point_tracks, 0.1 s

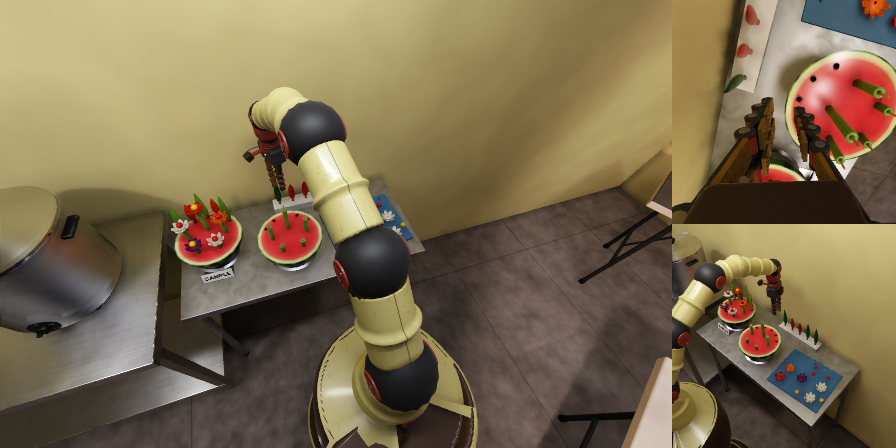R -209 -150 1025, 0 59 80, 62 63 -47, 24. Camera 982, 0 -59 -80
0: (272.6, 157.0, 0.928)
1: (275.6, 179.3, 1.035)
2: (281.7, 185.9, 1.014)

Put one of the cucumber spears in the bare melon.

0: (270.6, 154.7, 0.955)
1: (274.3, 176.0, 1.063)
2: (278.6, 183.2, 1.041)
